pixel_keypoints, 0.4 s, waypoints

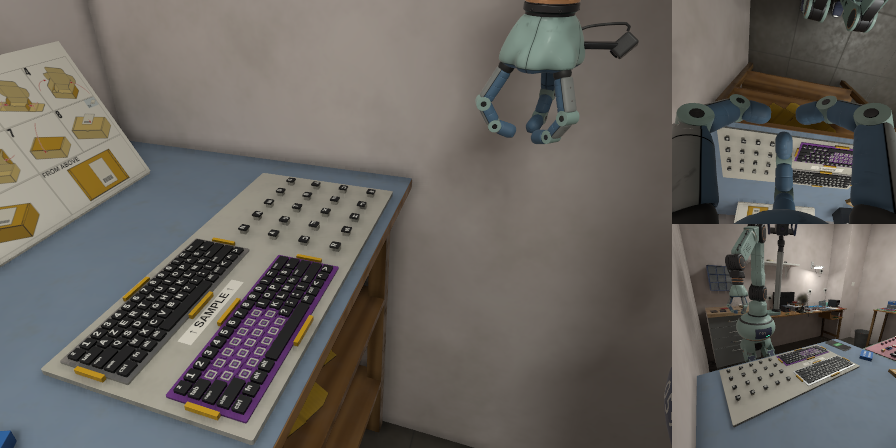R 247 -114 625, 2 86 52, -63 41 -66, 27, tips 0 -22 133, 18 11 133, -18 11 133. Base. Camera 435, -2 -85 -52

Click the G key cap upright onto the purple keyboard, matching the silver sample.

R707224500693361498681376503t500502500i500500500m500500500 B529471489
